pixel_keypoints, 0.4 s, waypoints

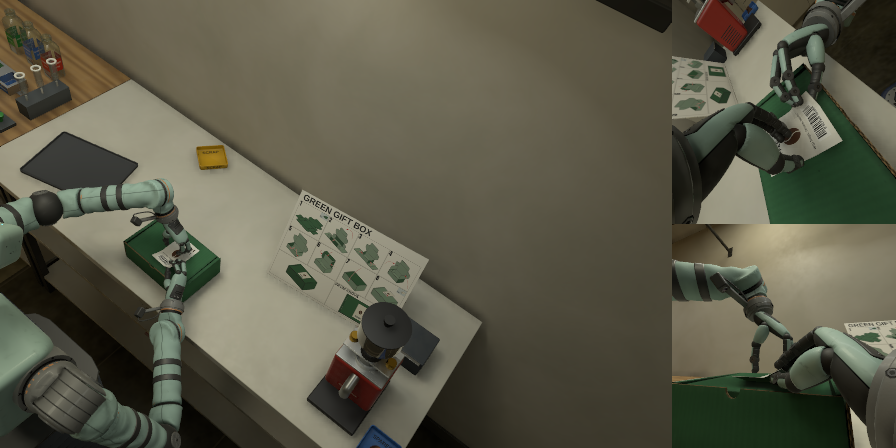R -473 119 1552, -45 -56 70, 66 -73 -17, 9, tips 10 28 104, 14 48 106, 3 51 105. L -477 68 1597, -38 49 78, -82 -58 -4, 30, tips 13 -17 105, 18 -59 105, 3 -61 105. Base. Camera 2316, 19 -61 -77

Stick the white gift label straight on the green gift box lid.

R345601500330568501339553500t505493500i502505499m500501501 L344506504329526503346543503t500500500i501493501m500497502 B500501500
